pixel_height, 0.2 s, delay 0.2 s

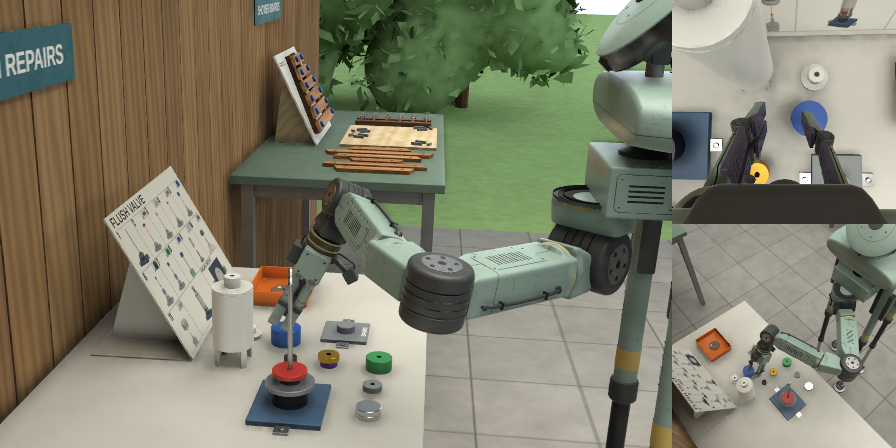R -82 613 1453, -44 90 5, 11 1 99, 46. Base. Camera 691, 1 29 96, 100 -2 0

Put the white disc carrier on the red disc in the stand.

R257306064500500501500 B500500500
